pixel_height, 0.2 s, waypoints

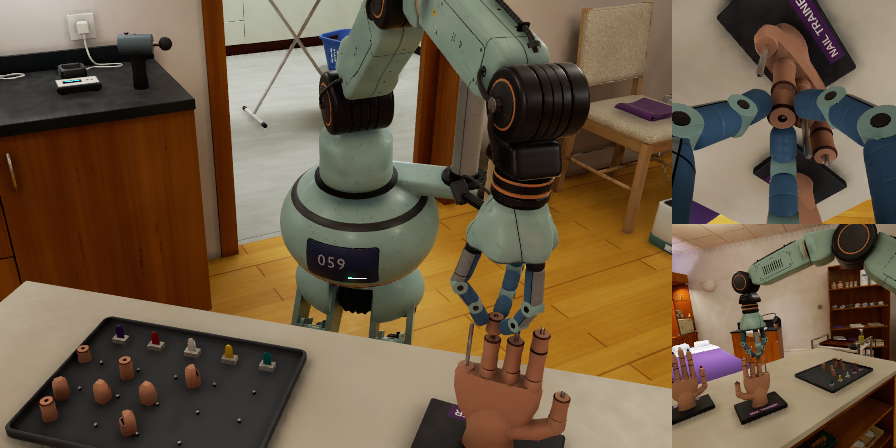R 189 462 639, -2 100 2, 100 2 0, 17, tips 0 -17 147, 14 8 147, -14 8 147. Base. Camera 684, 1 48 88, 100 -1 0

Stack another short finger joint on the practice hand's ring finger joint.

R493301237500500500509t500494500i505503500m494503500 B500500500
